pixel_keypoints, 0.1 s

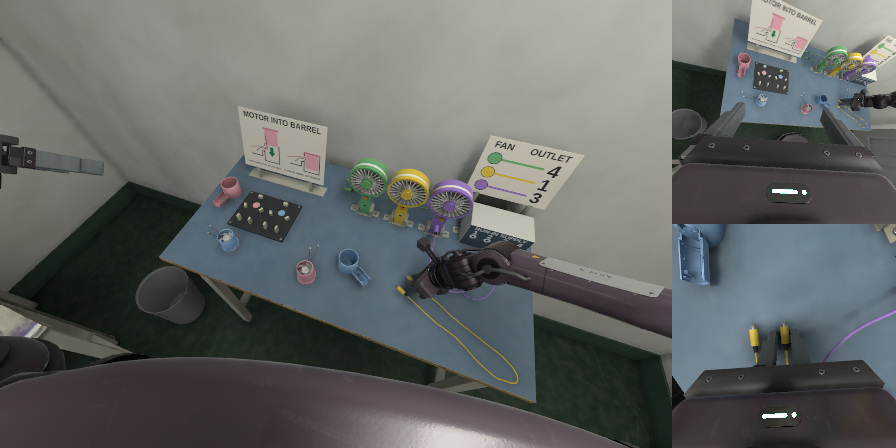R 217 159 773, -27 29 92, 73 -57 39, 18. L -413 -91 435, 47 1 88, 88 11 -47, 110. Base. Camera 742, 0 -57 -82

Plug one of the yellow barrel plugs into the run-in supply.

R602575501573586505578579496 L125385500259414501224412500 B500500500
